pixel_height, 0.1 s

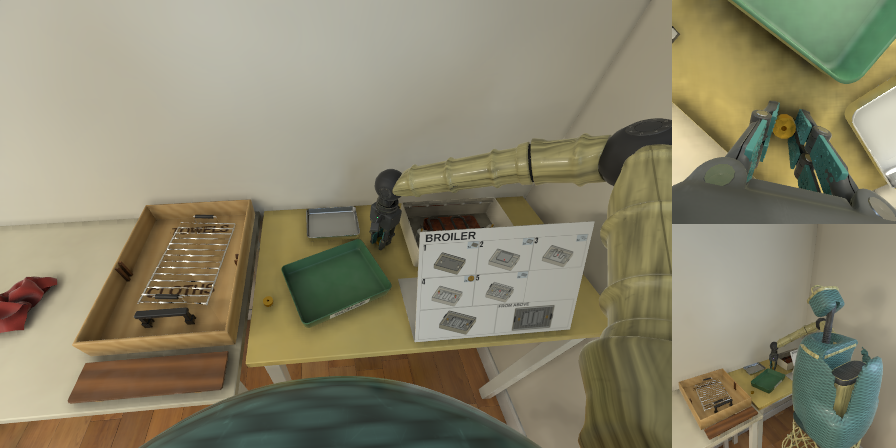R 149 743 622, 0 100 -1, -66 1 75, 24. Base. Head -4 47. Camera 764, 0 73 68, 100 0 0

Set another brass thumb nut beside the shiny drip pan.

R380239019500500500513 B500500500 E500501
